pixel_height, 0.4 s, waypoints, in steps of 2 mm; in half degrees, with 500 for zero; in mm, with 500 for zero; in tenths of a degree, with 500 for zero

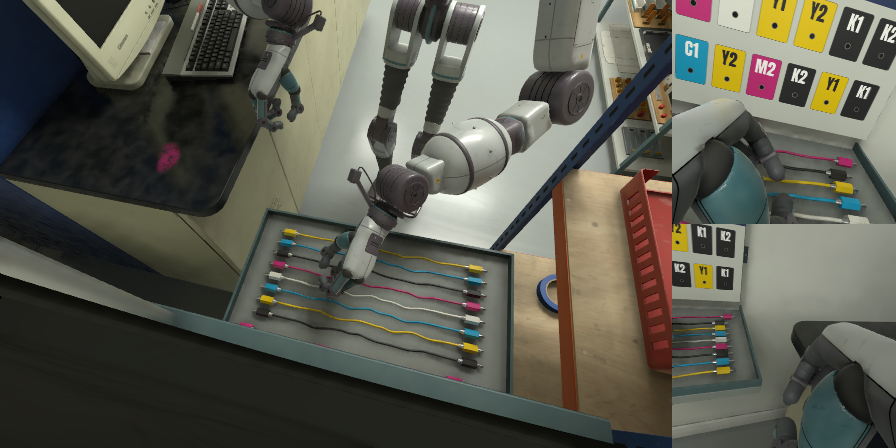R -165 586 584, 18 94 -30, -73 -8 -68, 6, tips 24 39 133, 27 77 135, 8 54 93. L -82 684 237, -74 67 -11, -4 12 99, 6, tips 24 -39 133, 27 -77 135, 8 -55 93. Base. Camera 1539, -7 88 46, 100 7 0

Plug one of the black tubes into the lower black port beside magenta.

R281126477534498521501t500500500i500500500m500500500 L284306417501520495501t500500500i500500500m500500500 B500500500
